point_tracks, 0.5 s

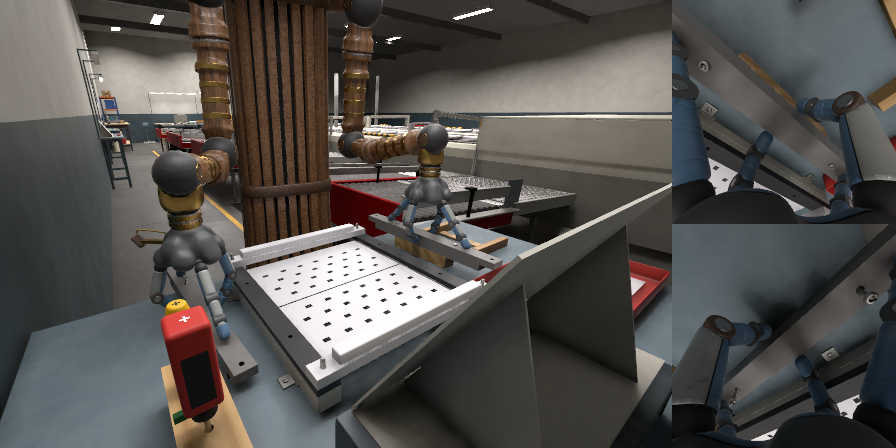R -290 173 670, 0 94 33, 78 -21 59, 54, tips 0 -36 179, 146 0 158, 0 37 179, -146 0 157. L 268 32 958, 0 94 33, 83 -19 53, 54, tips 0 36 179, 144 0 160, 0 -37 179, -144 0 160. Base. Camera 420, 0 -94 -33
0: (190.5, 252.6, 0.631)
1: (180.8, 310.3, 0.649)
2: (216.5, 297.8, 0.692)
3: (0.000, -0.036, 0.179)
4: (0.146, 0.000, 0.158)
5: (0.000, 0.037, 0.179)
6: (-0.146, 0.000, 0.157)
10: (426.5, 195.2, 0.918)
11: (431.0, 231.0, 0.977)
12: (414.6, 236.1, 0.938)
13: (0.000, 0.036, 0.179)
14: (0.144, 0.000, 0.160)
15: (0.000, -0.037, 0.179)
16: (-0.144, 0.000, 0.160)
base: (0.000, 0.000, 0.000)

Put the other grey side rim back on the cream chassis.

0: (190.5, 252.5, 0.630)
1: (184.9, 308.7, 0.653)
2: (212.7, 299.0, 0.687)
3: (0.000, -0.028, 0.179)
5: (0.000, 0.028, 0.179)
6: (-0.145, 0.000, 0.158)
10: (426.5, 195.4, 0.918)
11: (428.9, 231.8, 0.972)
12: (416.6, 235.6, 0.943)
13: (0.000, 0.027, 0.179)
14: (0.146, 0.000, 0.158)
15: (0.000, -0.028, 0.179)
16: (-0.146, 0.000, 0.157)
